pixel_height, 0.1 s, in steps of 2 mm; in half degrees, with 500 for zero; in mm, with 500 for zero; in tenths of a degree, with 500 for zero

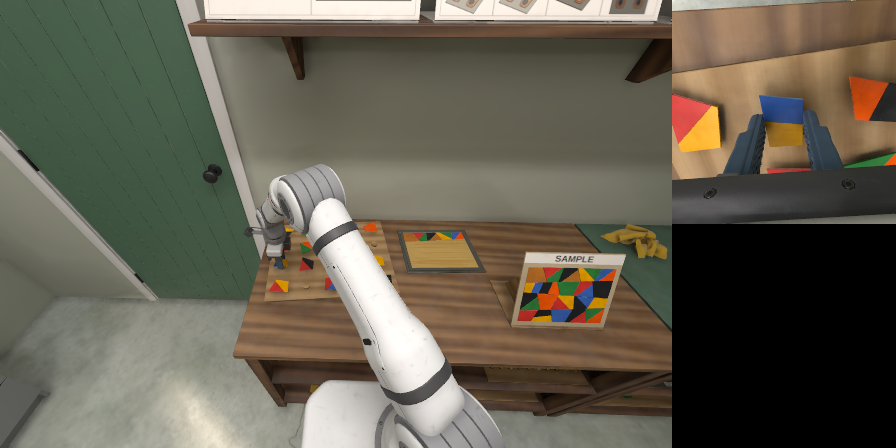R -198 742 572, 0 100 0, -1 0 100, 33. Base. Camera 1568, 0 70 72, 100 0 0

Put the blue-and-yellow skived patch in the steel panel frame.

R280259416500500500496 B500500500
